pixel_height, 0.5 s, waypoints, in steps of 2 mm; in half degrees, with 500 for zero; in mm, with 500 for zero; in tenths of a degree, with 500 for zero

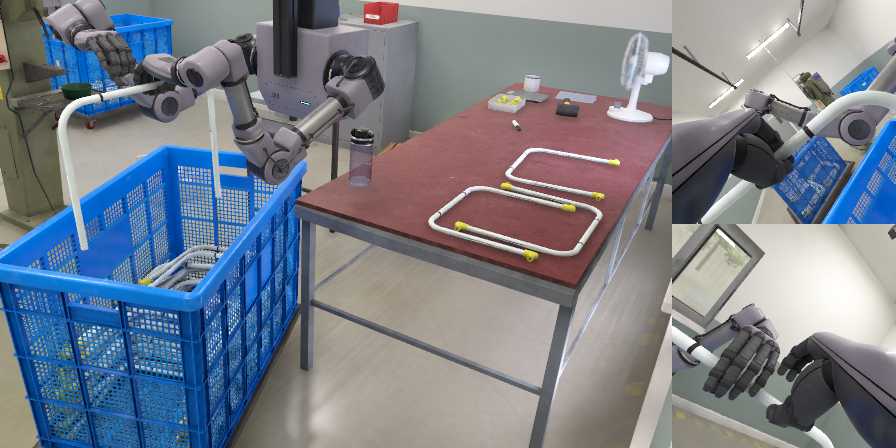R -468 325 1422, 47 77 -43, 57 -64 -52, 41, tips 15 18 125, 23 74 125, 5 74 125, -13 74 121, -34 76 110. L -412 371 1472, -51 77 39, 56 64 -53, 0, tips 15 -45 122, 21 -52 125, 5 -47 124, -11 -48 120, -31 -60 109. Base. Camera 1522, 1 43 90, 100 -3 0

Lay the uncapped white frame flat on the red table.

R110079586508536503499t500501500i500500500m500499500r500500501l500499500 L156091576500491500500t506469482i498524488m500509495r500502499l500504499
